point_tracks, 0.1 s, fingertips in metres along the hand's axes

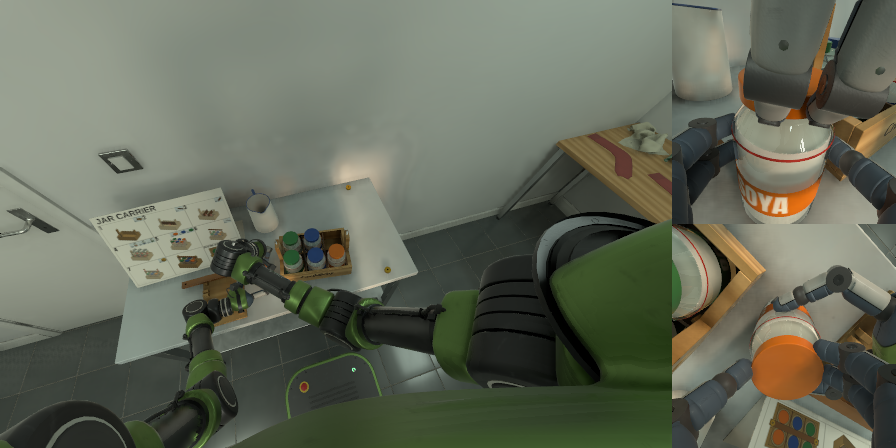R -267 151 865, -10 51 86, -50 72 -48, 48, tips 0 -32 144, 12 31 146, -12 35 147. L -274 186 909, 47 -60 65, 88 40 -27, 63, tips 0 39 144, 12 -42 147, -12 -41 147. Base. Head -17 56. Camera 926, 0 -56 -83
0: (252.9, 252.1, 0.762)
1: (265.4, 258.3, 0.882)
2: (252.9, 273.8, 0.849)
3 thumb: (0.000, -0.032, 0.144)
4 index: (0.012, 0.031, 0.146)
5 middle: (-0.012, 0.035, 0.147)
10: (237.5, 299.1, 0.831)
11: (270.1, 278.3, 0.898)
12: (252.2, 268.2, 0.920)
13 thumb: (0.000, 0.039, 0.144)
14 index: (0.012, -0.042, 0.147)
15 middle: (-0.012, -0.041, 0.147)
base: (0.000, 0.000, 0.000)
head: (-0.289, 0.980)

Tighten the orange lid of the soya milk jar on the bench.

0: (252.6, 252.0, 0.763)
1: (265.5, 257.9, 0.883)
2: (252.2, 274.0, 0.849)
3 thumb: (0.000, -0.034, 0.144)
4 index: (0.012, 0.034, 0.146)
5 middle: (-0.012, 0.037, 0.147)
10: (238.0, 299.7, 0.830)
11: (268.7, 277.6, 0.899)
12: (253.9, 269.5, 0.917)
13 thumb: (0.000, 0.005, 0.134)
14 index: (0.012, -0.008, 0.139)
15 middle: (-0.012, -0.008, 0.139)
